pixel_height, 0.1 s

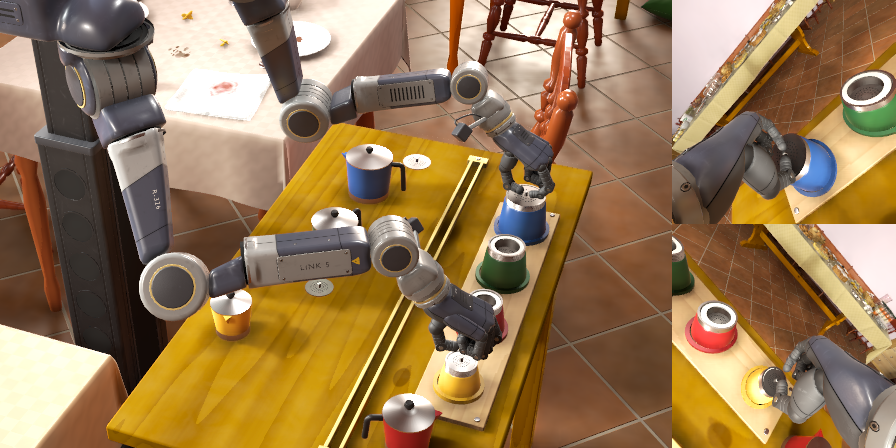R 192 1079 1162, 0 100 0, 100 0 -7, 5, tips 18 32 106, 18 62 108, 6 43 74, -10 41 66, -22 38 59. L 349 1077 1576, 11 99 0, -87 9 49, 4, tips 17 -32 106, 19 -57 108, 7 -45 64, -10 -42 57, -22 -42 52. Base. Camera 1159, 0 59 81, 100 0 0

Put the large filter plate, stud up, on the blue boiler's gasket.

R463353081t500500500i500500500m500500500r500500500l500500500 L527196083500500501502t500500501i499496500m500501507r500502506l501503504 B500500500
